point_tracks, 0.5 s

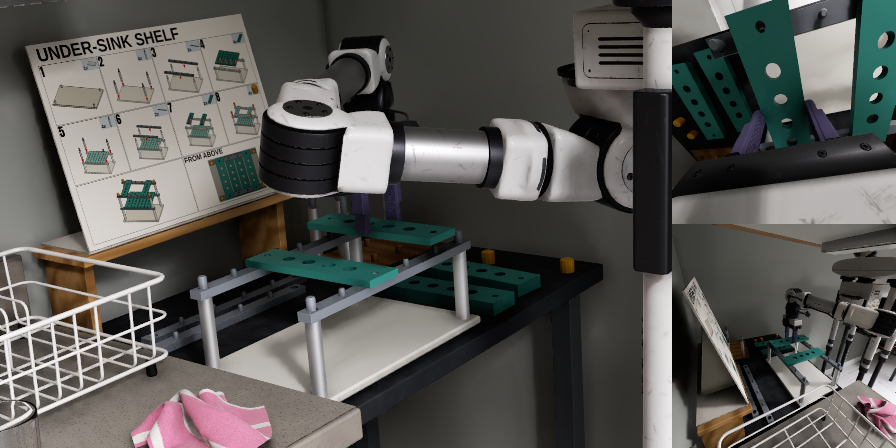R 60 -7 1524, 9 96 25, -65 25 -72, 57. Base. Camera 1406, -9 -96 -25
0: (370.3, 134.6, 1.494)
1: (394.1, 211.8, 1.552)
2: (360.0, 225.3, 1.496)
base: (0.000, 0.000, 0.000)

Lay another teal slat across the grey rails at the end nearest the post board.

0: (370.3, 139.2, 1.497)
1: (391.9, 216.8, 1.551)
2: (362.2, 228.8, 1.503)
